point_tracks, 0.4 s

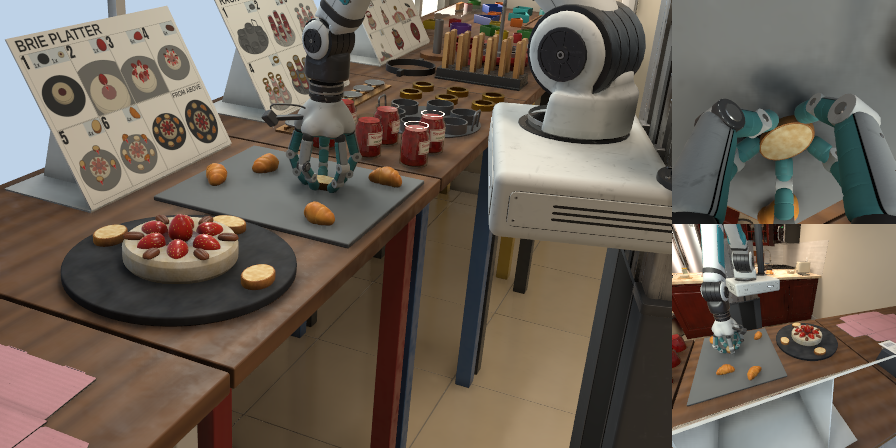R -24 -80 1503, -5 92 40, 60 -30 75, 40, tips 0 -22 146, 28 -10 146, 18 25 146, -18 25 146, -29 -10 146. Camera 1413, 4 -92 -40
0: (324.2, 113.4, 1.455)
1: (311.0, 182.8, 1.480)
2: (331.4, 174.2, 1.525)
3: (0.000, -0.022, 0.146)
4: (0.028, -0.010, 0.146)
5: (0.018, 0.025, 0.146)
6: (-0.018, 0.025, 0.146)
7: (-0.029, -0.010, 0.146)

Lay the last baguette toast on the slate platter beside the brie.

0: (321.3, 88.1, 1.425)
1: (310.8, 158.3, 1.456)
2: (326.0, 152.3, 1.490)
3: (0.000, -0.020, 0.144)
4: (0.023, -0.007, 0.144)
5: (0.015, 0.021, 0.144)
6: (-0.015, 0.021, 0.144)
7: (-0.025, -0.007, 0.145)
